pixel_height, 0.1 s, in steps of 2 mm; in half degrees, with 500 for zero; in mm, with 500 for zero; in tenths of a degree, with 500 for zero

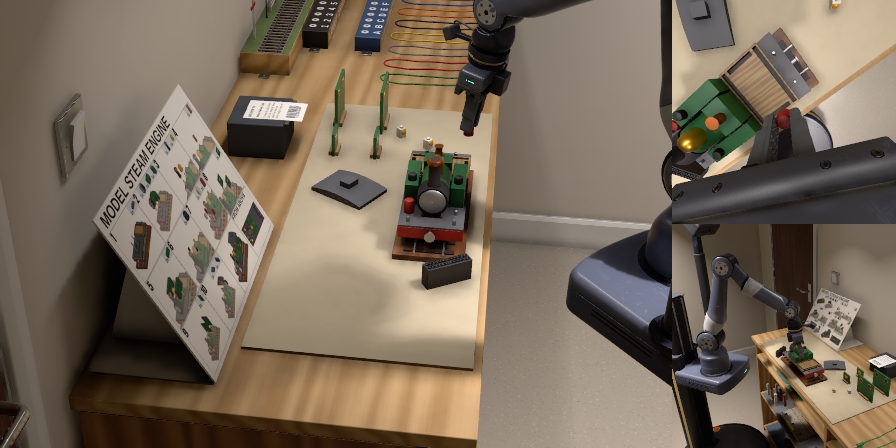R 233 902 1745, -15 98 9, 50 -1 87, 17. Base. Camera 1904, 0 54 84, 100 0 0

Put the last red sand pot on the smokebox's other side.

R466129506499487500484 B500500500
